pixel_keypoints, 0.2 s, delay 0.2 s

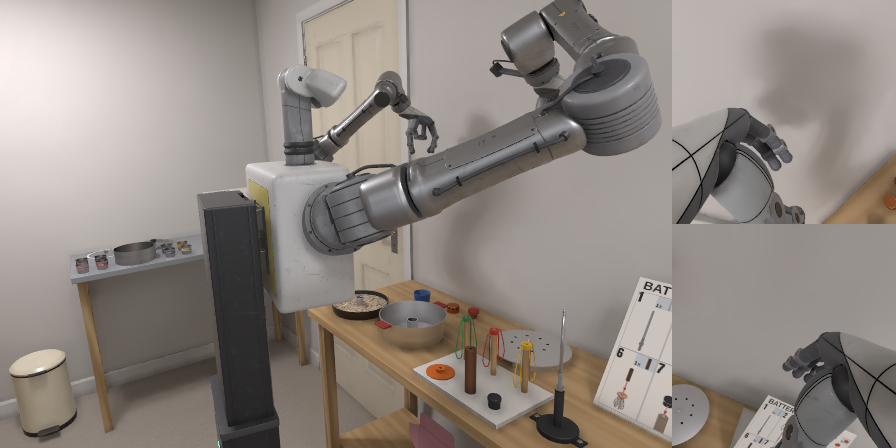R 466 -167 962, 5 97 22, 94 -12 33, 104, tips 9 -10 133, 25 112 135, 7 113 135, -11 113 131. L 283 -246 1501, 5 97 22, -94 12 -33, 49, tips 13 -18 134, 26 -84 135, 7 -84 135, -11 -43 72. Base. Camera 643, -5 -97 -22

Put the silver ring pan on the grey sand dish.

R720292500694383500739377500 L583332500576388501591386499t500500500i500499500m500500500r500500500 B460433386
